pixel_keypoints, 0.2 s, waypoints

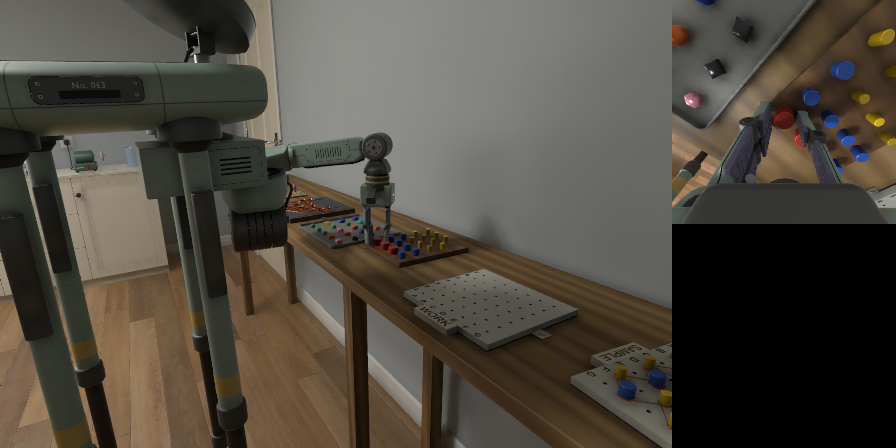R 114 35 1107, 3 96 28, 95 6 -31, 33. Base. Camera 383, -4 -96 -28

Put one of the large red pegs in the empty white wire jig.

R540454501537518496544518505 B500500500
